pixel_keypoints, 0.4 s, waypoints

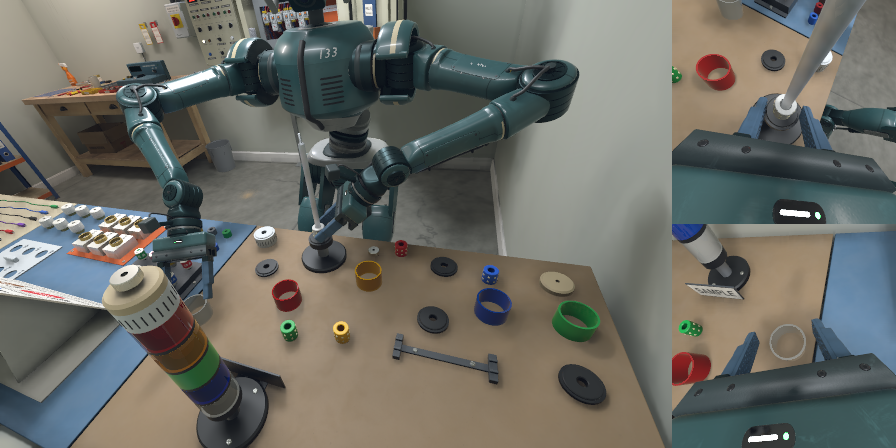R -297 143 602, 13 97 -19, -99 15 5, 74. L -30 10 683, -65 58 49, 6 -61 79, 46. Base. Camera 500, -13 -79 -60

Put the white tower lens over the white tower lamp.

R349518500 L547435434 B500500500
